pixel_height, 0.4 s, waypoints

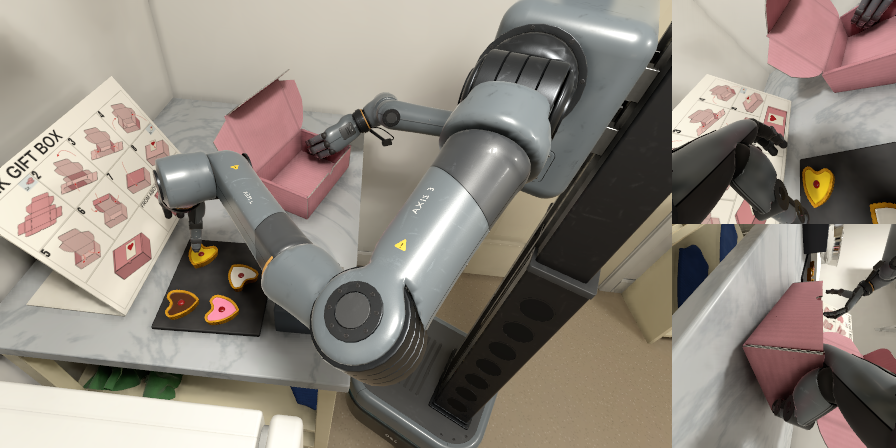R -12 609 894, -63 63 44, -57 0 -82, 8, tips 16 34 123, 24 58 123, 6 60 124, -14 61 121. L -253 544 509, -12 99 -6, 44 0 -90, 82, tips 16 3 124, 28 -96 125, 6 -96 125, -17 -96 121. Base. Camera 646, 4 71 70, 100 -6 0

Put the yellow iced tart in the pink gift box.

R325134093502489504518t501490500i501511501m500508500r499509499 L193235078500500500501t500500500i500500500m500499500r500499500
